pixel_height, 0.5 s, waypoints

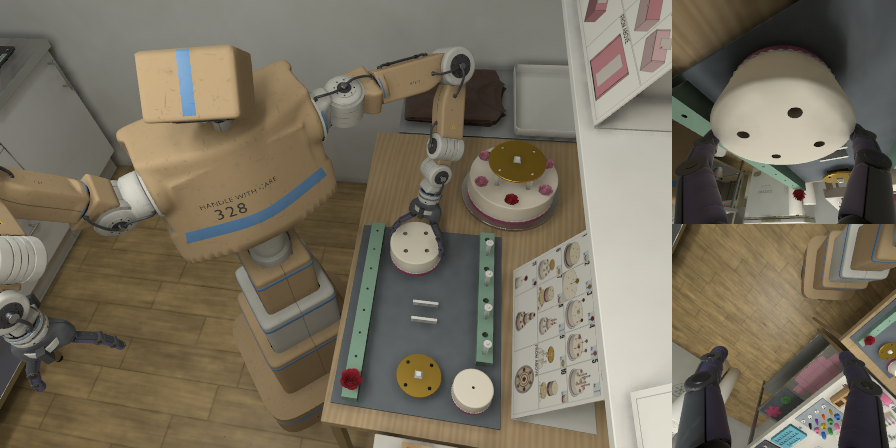R -556 836 328, 0 100 0, 88 0 48, 126, tips 0 -74 146, 0 74 147. L 97 1250 816, -23 91 -35, 84 1 -54, 126, tips 0 79 143, 0 -79 143. Base. Camera 1322, -9 81 58, 99 11 0

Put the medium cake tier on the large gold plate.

R079363486500500500500 L424222142499482499500t500470508i500550508 B500500500
